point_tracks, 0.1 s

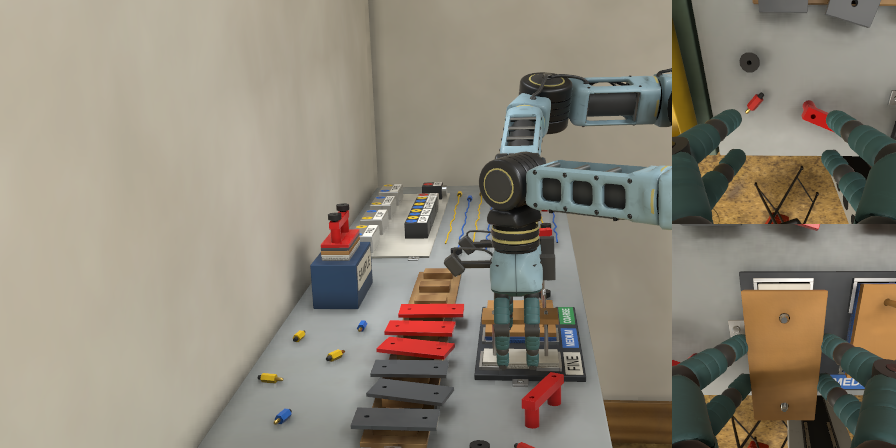R 287 140 1473, 6 97 24, 18 -24 95, 50, tips 19 -33 130, 19 34 131, -19 34 131, -19 -33 131. L 238 160 1234, 7 97 24, 19 -25 95, 65, tips 19 40 131, 19 -41 131, -19 -41 131, -19 40 131. Base. Camera 596, -6 -97 -24
0: (517.7, 238.3, 1.444)
1: (519.0, 320.2, 1.439)
2: (518.8, 305.2, 1.506)
3: (0.019, -0.033, 0.130)
4: (0.019, 0.034, 0.131)
5: (-0.019, 0.034, 0.131)
6: (-0.019, -0.033, 0.131)
10: (514.9, 256.9, 1.205)
11: (516.8, 333.3, 1.274)
12: (516.7, 357.3, 1.194)
13: (0.019, 0.040, 0.131)
14: (0.019, -0.041, 0.131)
15: (-0.019, -0.041, 0.131)
16: (-0.019, 0.040, 0.131)
base: (0.000, 0.000, 0.000)

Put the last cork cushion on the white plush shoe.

0: (517.8, 239.5, 1.445)
1: (519.2, 319.7, 1.447)
2: (518.9, 307.9, 1.500)
3: (0.019, -0.020, 0.129)
4: (0.019, 0.013, 0.127)
5: (-0.019, 0.014, 0.127)
6: (-0.019, -0.013, 0.127)
10: (515.2, 256.6, 1.206)
11: (517.1, 333.1, 1.275)
12: (517.0, 357.0, 1.194)
14: (0.019, -0.040, 0.131)
15: (-0.019, -0.040, 0.131)
16: (-0.019, 0.041, 0.131)
